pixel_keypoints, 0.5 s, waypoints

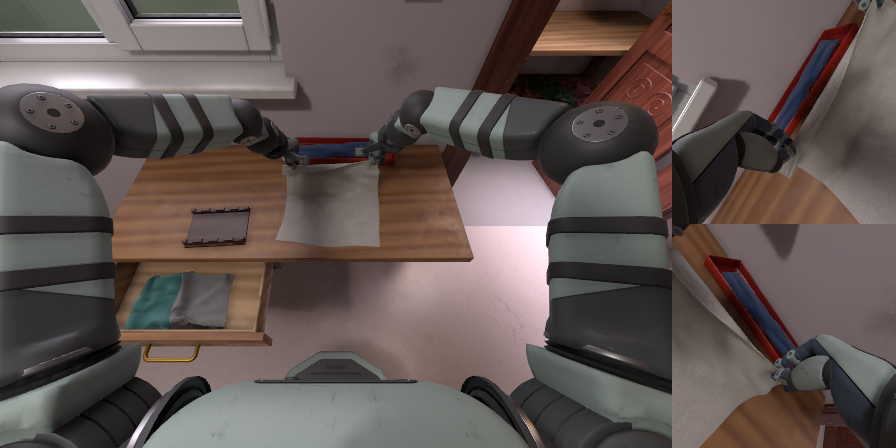R 104 -169 695, -1 55 84, -14 -83 54, 0, tips 13 40 103, 20 44 106, 2 38 104, -10 38 102. L -115 -155 693, 0 54 84, -19 83 -53, 0, tips 13 -40 101, 16 -50 105, 3 -47 104, -11 -45 102. Base. Head 0 57. Camera 1411, 0 -54 -84

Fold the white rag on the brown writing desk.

R545362435539425444538417445t503524486i495480490m502493496 L445370444451431453455422453t503483491i500515494m501504498r500499500 B500500500 E500498
